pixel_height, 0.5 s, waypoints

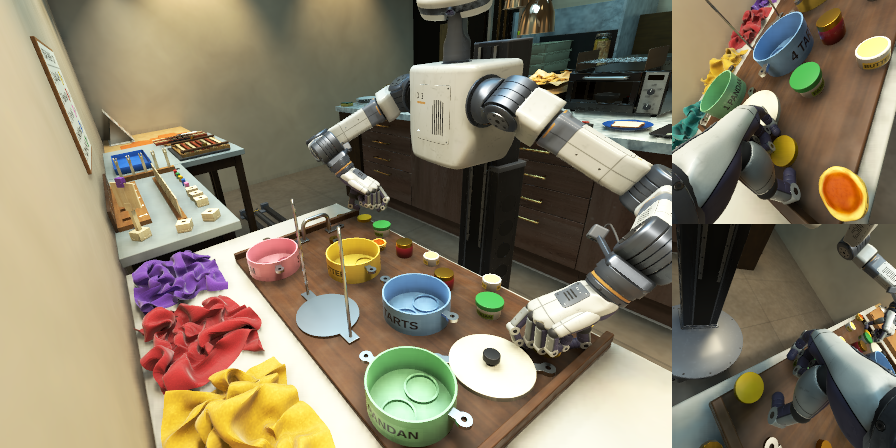R 52 435 965, 0 100 0, 92 0 -40, 33, tips 15 14 109, 16 79 110, 6 44 74, -10 40 66, -22 39 59. L 301 478 442, 0 100 0, 99 0 -12, 32, tips 15 -14 108, 16 -79 109, 6 -44 74, -10 -41 66, -22 -39 60. Base. Camera 488, -4 43 90, 99 10 0

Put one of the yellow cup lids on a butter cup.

R364209048501449500499t500500500i500500500m500500500r500500500l500500499 L545348009500500500501t500500500i500500500m500500500r500500500l500500499 B500500500
